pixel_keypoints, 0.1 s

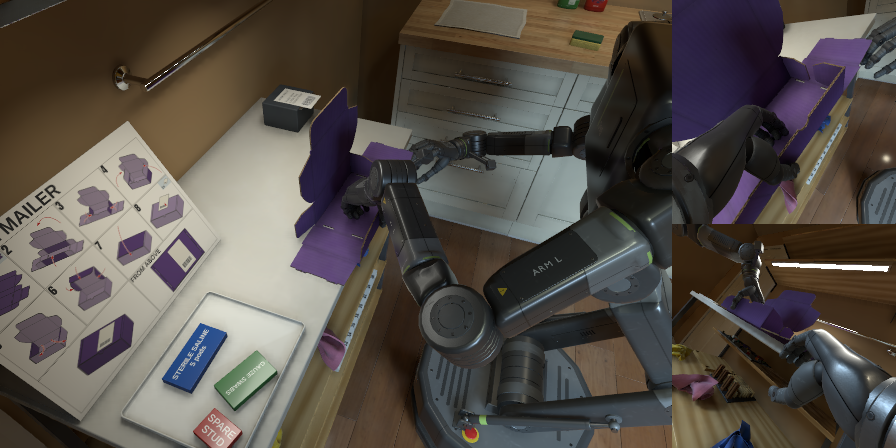R 223 -138 1231, -74 67 8, -45 -41 -79, 48, tips 15 15 124, 21 78 125, 4 78 125, -13 79 122, -28 80 109. L 83 -21 1016, 17 64 75, 61 53 -59, 47, tips 15 -14 124, 21 -75 125, 4 -77 124, -12 -70 121, -27 -73 109. Base. Camera 1539, 2 -71 -70

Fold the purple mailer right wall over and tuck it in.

R612380499583434502574414497t500500500i500500500m500500499r500500500l500500500 L529432505545498506528479502t499500500i500500500m500501501r500499500l500499500 B500500500
